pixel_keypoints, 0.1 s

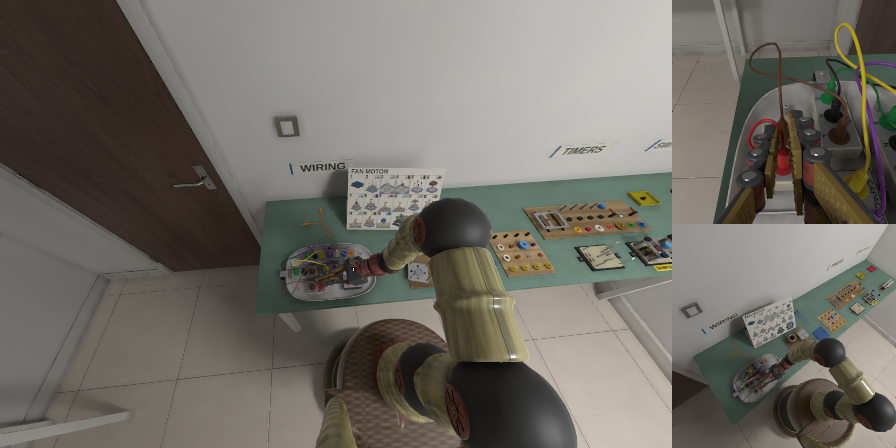R -54 222 869, -86 34 38, -9 -83 54, 9. Base. Camera 933, 0 -56 -83

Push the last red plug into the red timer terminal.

R511574510486593506485578513 B500500500
